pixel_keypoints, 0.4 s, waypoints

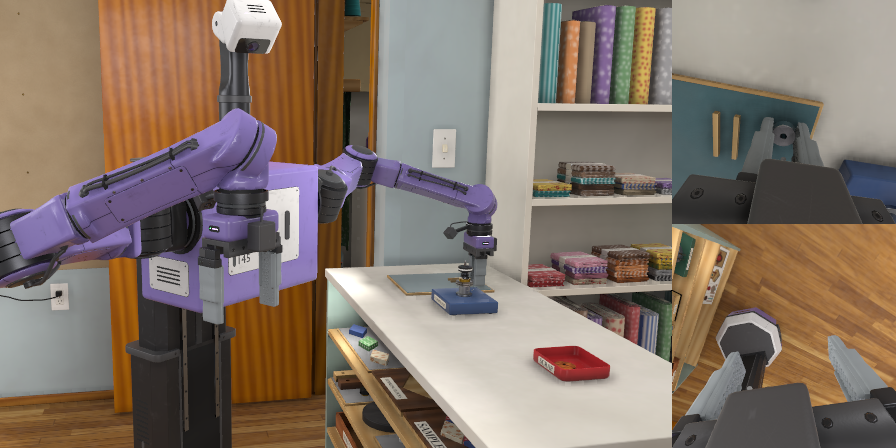R -124 106 985, -1 99 17, -61 13 -79, 94. L 374 148 1982, -1 99 17, 19 17 -97, 24. Base. Camera 506, 1 -99 -17

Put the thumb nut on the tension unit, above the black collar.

R405484500 L641455480643525482636521477 B500500500
